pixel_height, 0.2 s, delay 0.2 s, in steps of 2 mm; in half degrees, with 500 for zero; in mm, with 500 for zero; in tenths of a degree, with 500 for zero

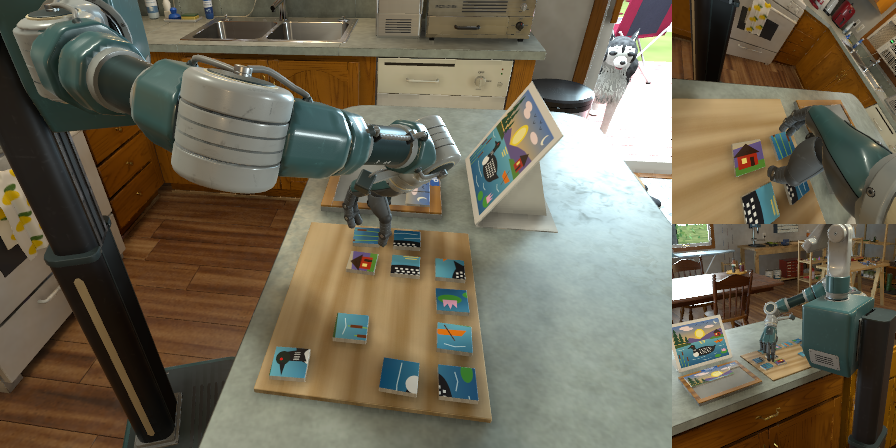R 47 483 655, -1 100 0, -60 -1 80, 58, tips 15 10 124, 24 83 125, 7 84 125, -10 40 66, -21 39 59. Base. Camera 1472, -1 58 81, 100 2 0

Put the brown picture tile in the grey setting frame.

R363241492500435501501t500499500i500500500m500500500r500500501l500500500 B500500500
